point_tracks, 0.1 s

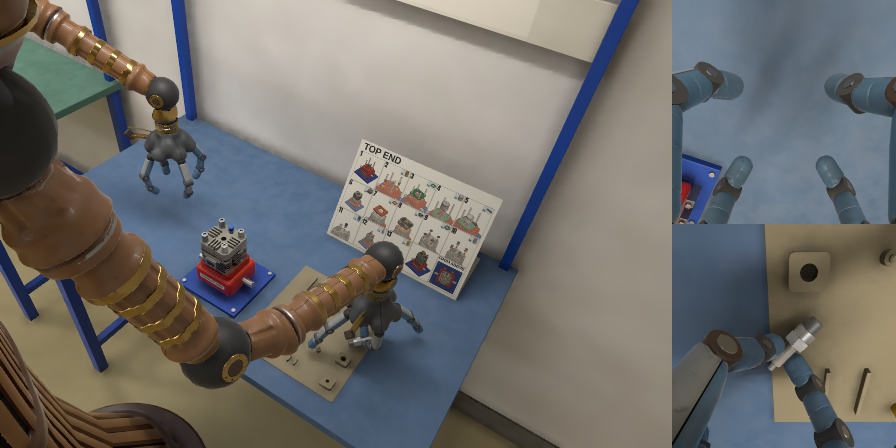R 74 277 1274, -9 72 69, -22 -69 69, 7, tips 0 -13 179, 134 0 167, 0 14 179, -134 0 167. L -459 -123 1498, -9 72 69, -63 -58 52, 101, tips 0 60 179, 61 0 179, 0 -60 179, -60 0 179. Base. Camera 1108, 9 -71 -69
0: (372.1, 307.0, 1.191)
1: (366.9, 341.5, 1.265)
2: (364.0, 332.0, 1.284)
3: (0.000, -0.013, 0.179)
4: (0.134, 0.000, 0.167)
5: (0.000, 0.014, 0.179)
6: (-0.134, 0.000, 0.167)
10: (169.7, 146.0, 1.415)
11: (165.4, 169.1, 1.529)
12: (185.1, 191.8, 1.466)
13: (0.000, 0.060, 0.179)
14: (0.061, 0.000, 0.179)
15: (0.000, -0.060, 0.179)
16: (-0.060, 0.000, 0.179)
base: (0.000, 0.000, 0.000)

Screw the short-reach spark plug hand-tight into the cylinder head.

0: (372.9, 308.9, 1.187)
1: (366.6, 342.2, 1.263)
2: (365.5, 335.1, 1.277)
3: (0.000, -0.010, 0.178)
4: (0.134, 0.000, 0.166)
5: (-0.001, 0.010, 0.178)
14: (0.062, 0.000, 0.179)
